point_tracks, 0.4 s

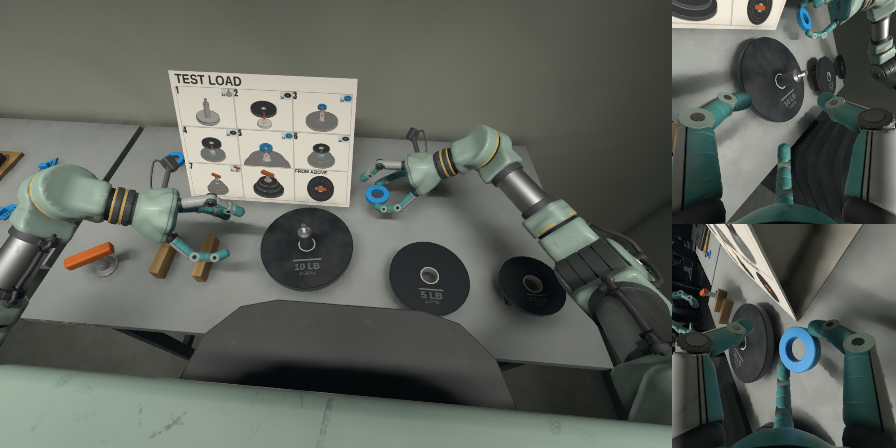R 95 -82 702, -79 26 55, 60 50 63, 68, tips 0 -47 146, 34 19 148, -34 19 148. L -208 5 568, 80 20 56, 57 -54 -62, 84, tips 0 50 147, 43 -24 146, -43 -25 147. Base. Head 5 56. Camera 625, 0 -56 -83
0: (424.1, 170.2, 0.636)
1: (365.3, 177.2, 0.674)
2: (384.4, 198.5, 0.729)
3: (0.000, -0.047, 0.146)
4: (0.034, 0.019, 0.148)
5: (-0.034, 0.019, 0.148)
10: (153.8, 211.7, 0.501)
11: (235.6, 210.1, 0.535)
12: (217.2, 239.2, 0.600)
13: (0.000, 0.050, 0.147)
14: (0.043, -0.024, 0.146)
15: (-0.043, -0.025, 0.147)
base: (0.000, 0.000, 0.000)
head: (0.080, 0.978)

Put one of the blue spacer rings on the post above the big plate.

0: (411.8, 161.5, 0.546)
1: (346.9, 172.9, 0.588)
2: (366.4, 193.6, 0.634)
4: (0.031, 0.018, 0.147)
5: (-0.031, 0.018, 0.147)
10: (153.8, 211.7, 0.500)
11: (235.7, 210.0, 0.535)
12: (217.2, 239.2, 0.600)
14: (0.043, -0.025, 0.146)
head: (0.081, 0.976)
